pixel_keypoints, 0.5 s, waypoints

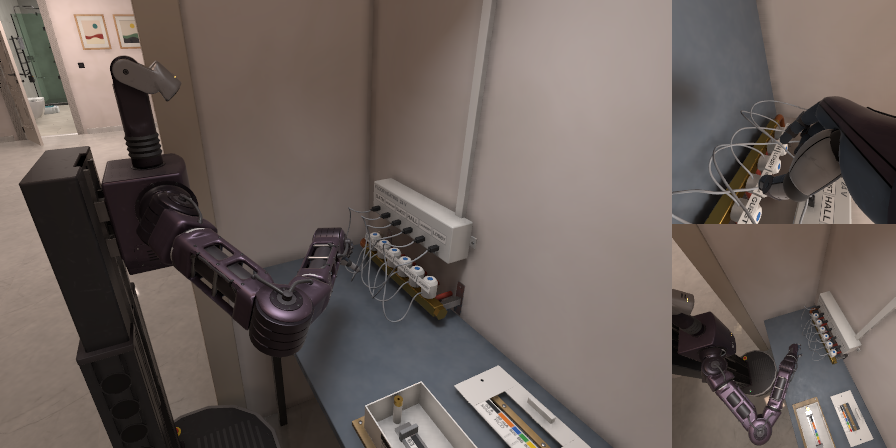R 39 103 1011, 60 52 61, -47 -39 80, 25, tips 13 13 104, 13 65 105, 6 36 62, -8 34 55, -18 33 49. Base. Camera 746, -2 -90 -44

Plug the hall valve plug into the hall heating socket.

R483530494517571491508557497t500500500i500500500m500500500r500500500l500500500 B500500500
